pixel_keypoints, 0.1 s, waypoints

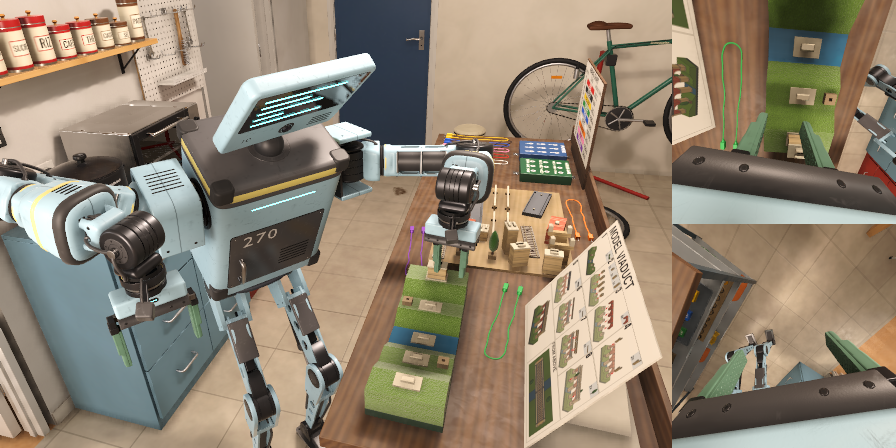R -298 205 846, 5 87 48, -84 30 -45, 110. L 260 102 1121, 5 88 48, -89 -18 43, 46. Base. Camera 788, -5 -88 -48

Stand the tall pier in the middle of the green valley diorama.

R311592500364655500289700500 L627481532610545529638552533 B500500500
